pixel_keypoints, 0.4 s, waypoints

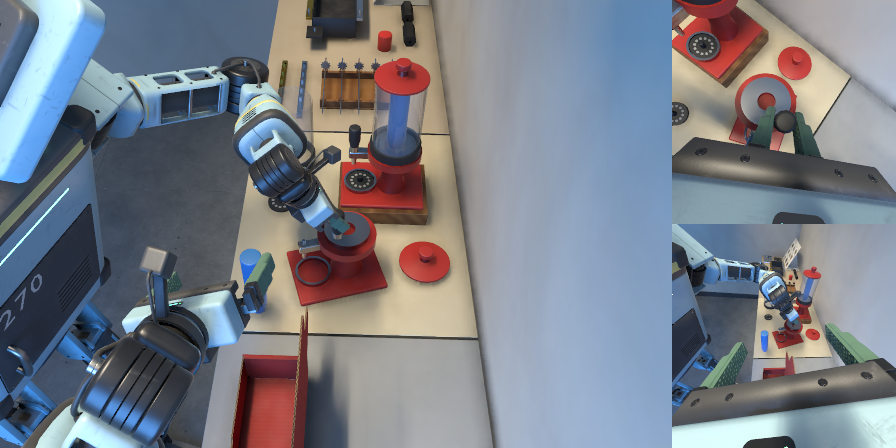R -136 58 709, 15 -40 90, 95 -20 -25, 110. L 6 -8 1190, 51 39 77, 39 69 -61, 25. Base. Camera 1106, 1 -66 -76

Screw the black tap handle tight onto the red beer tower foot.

R343661500 L432449517470494523466483510
